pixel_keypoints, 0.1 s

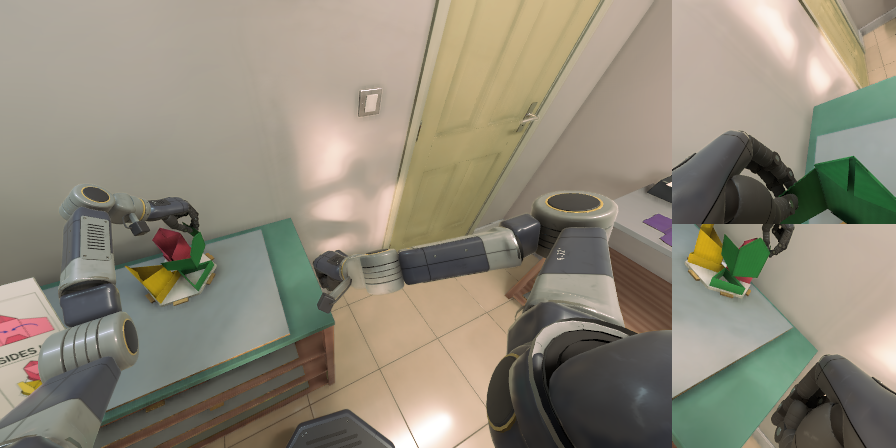R -29 157 597, -11 67 74, -66 -60 45, 0, tips 21 44 81, 17 48 125, 6 44 74, -10 40 66, -22 39 59. L -440 12 698, 1 58 81, -57 67 -48, 0, tips 15 -41 124, 23 -54 125, 6 -52 125, -10 -42 56, -22 -42 51. Base. Camera 674, 0 -72 -70

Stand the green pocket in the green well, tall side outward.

R492551500491593500486585500t500500500i500500500m500500500r500500501l500500500 L335472519354513517360507516t502486494i499507497m499507496r500500500l501500500 B500500500
